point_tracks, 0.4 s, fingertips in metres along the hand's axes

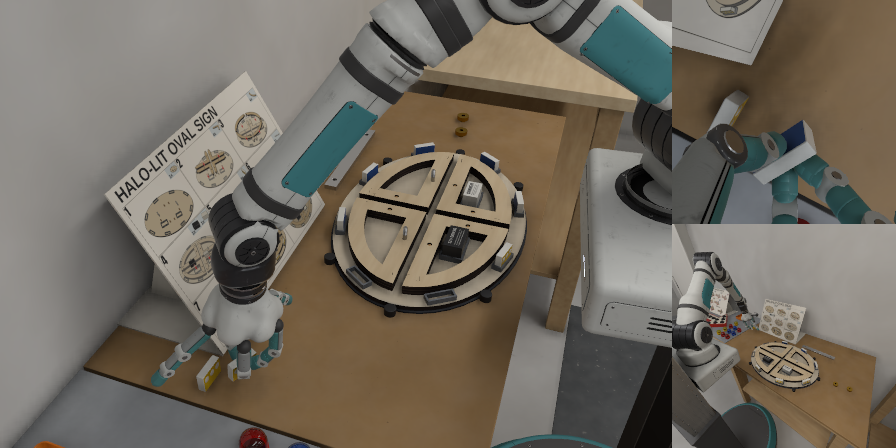R -133 190 965, -10 73 67, 69 54 -49, 11, tips 0 -11 146, 112 -36 129, 9 12 147, -8 12 147, -112 -36 129. Base. Camera 786, -1 -80 -60
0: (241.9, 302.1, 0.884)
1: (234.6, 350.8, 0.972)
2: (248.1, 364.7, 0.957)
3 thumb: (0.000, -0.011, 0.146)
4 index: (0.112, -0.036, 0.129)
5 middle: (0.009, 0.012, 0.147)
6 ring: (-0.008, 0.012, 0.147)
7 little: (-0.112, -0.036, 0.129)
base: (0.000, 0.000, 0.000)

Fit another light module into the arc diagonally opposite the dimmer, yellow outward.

0: (276.0, 244.7, 0.907)
1: (274.3, 300.6, 0.993)
2: (276.9, 310.7, 0.978)
3 thumb: (0.000, -0.001, 0.140)
4 index: (0.113, -0.036, 0.129)
5 middle: (0.005, 0.004, 0.142)
6 ring: (-0.004, 0.004, 0.142)
